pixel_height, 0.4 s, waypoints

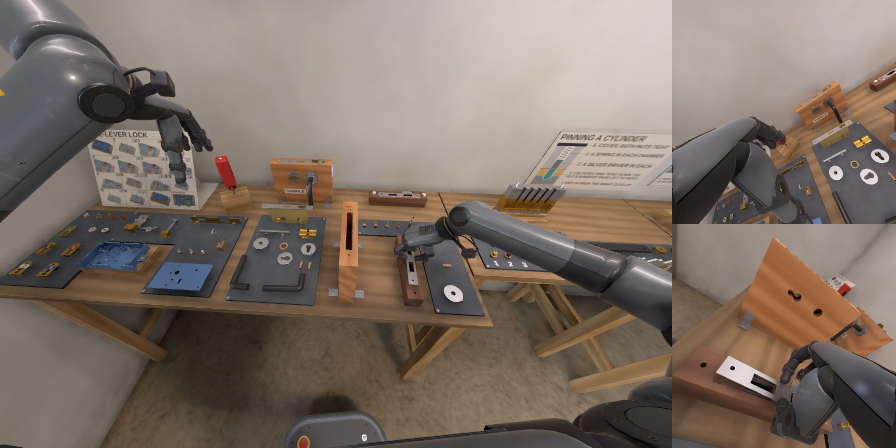R 227 565 411, -2 100 0, -96 -2 29, 11, tips 17 27 108, 25 63 109, 6 45 63, -14 42 57. L -284 224 402, 0 100 0, 7 0 -100, 96, tips 17 13 122, 29 -106 123, 6 -107 125, -18 -107 121. Base. Camera 613, 0 71 70, 100 0 0

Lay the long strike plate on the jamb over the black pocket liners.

R408258041499494497489t502503498i500495498m500500500r500501499 L191158389 B500500500
